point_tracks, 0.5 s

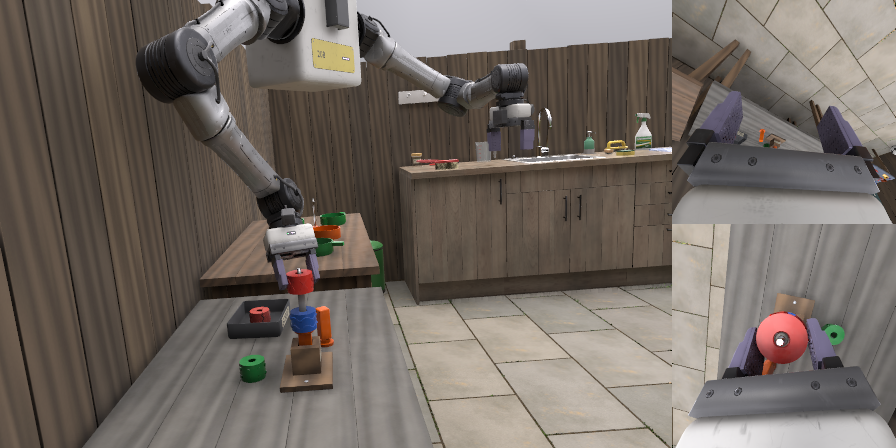R -73 107 961, 25 91 -33, -93 13 -35, 53. L 462 -208 1302, 6 99 14, 50 9 -86, 94. Base. Camera 1188, -7 -98 -18
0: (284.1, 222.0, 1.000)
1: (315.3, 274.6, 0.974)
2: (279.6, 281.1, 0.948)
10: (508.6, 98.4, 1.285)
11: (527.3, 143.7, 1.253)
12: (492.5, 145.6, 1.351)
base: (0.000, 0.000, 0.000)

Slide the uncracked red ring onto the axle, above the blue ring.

0: (286.1, 241.9, 1.008)
1: (314.6, 295.1, 0.980)
2: (284.1, 301.1, 0.958)
10: (508.6, 98.4, 1.285)
11: (527.3, 143.7, 1.253)
12: (492.4, 145.6, 1.351)
